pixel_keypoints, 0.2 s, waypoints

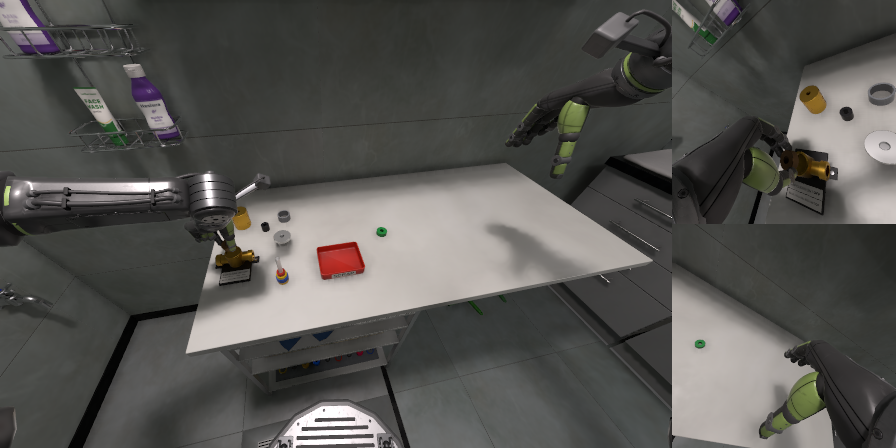R 355 -125 402, 0 73 69, -2 -69 73, 96, tips 15 -12 123, 21 106 124, 4 106 125, -13 107 122, -28 104 102. L -265 46 546, -1 72 69, 76 45 -47, 23, tips 15 -28 124, 24 -65 125, 6 -65 126, -10 -43 56, -22 -42 51. Camera 494, 0 -72 -69

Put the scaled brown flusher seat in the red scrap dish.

L376468497397530503391521492t502477493i498513496m500512495r500500500l500500500
